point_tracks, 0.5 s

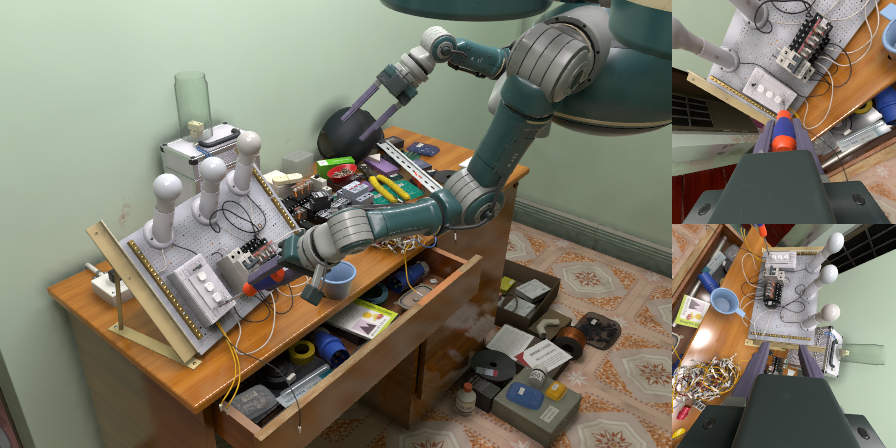R 41 -200 1272, -71 67 23, -69 -72 -2, 42. L -126 99 1066, -64 39 66, 76 35 54, 25. Camera 909, 0 -86 -51
0: (397.3, 83.3, 1.245)
1: (365.2, 136.5, 1.273)
2: (344.2, 114.4, 1.272)
10: (304.7, 256.1, 0.987)
11: (272.8, 284.4, 1.079)
12: (251.1, 276.5, 1.054)

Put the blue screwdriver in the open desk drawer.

0: (397.1, 83.0, 1.245)
1: (365.0, 136.1, 1.273)
2: (344.1, 114.1, 1.272)
10: (303.6, 258.7, 0.985)
11: (263.4, 277.6, 1.072)
12: (258.9, 286.2, 1.058)
